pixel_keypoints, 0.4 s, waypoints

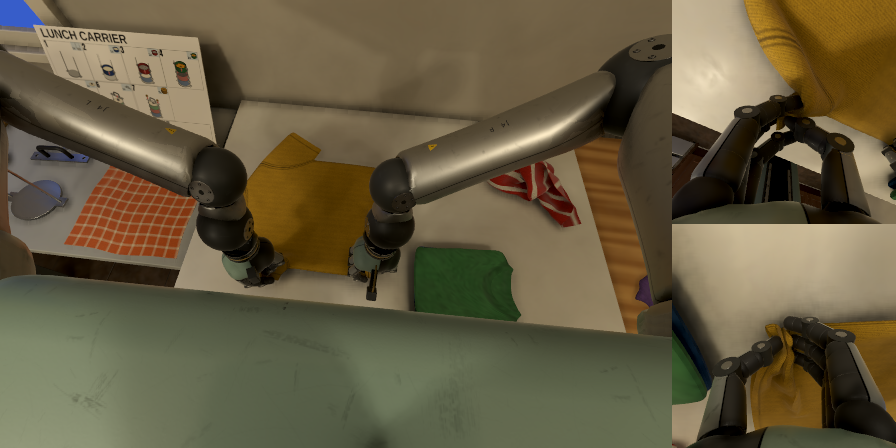R 76 104 674, -3 44 90, -99 -12 2, 4, tips 0 -9 141, 23 9 144, 0 12 145, -23 11 144. L -159 104 632, 0 45 90, 93 -32 16, 0, tips 0 9 141, 23 12 140, 0 -7 149, -23 14 139. Base. Head 6 64. Camera 1490, 0 -43 -90

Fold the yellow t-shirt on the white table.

R539538507537568505524565505t500496503i500503502m500500501r500502502 L411541499430568500421573500t500484490i500499500m500521490r500501500 B500500500 E498498
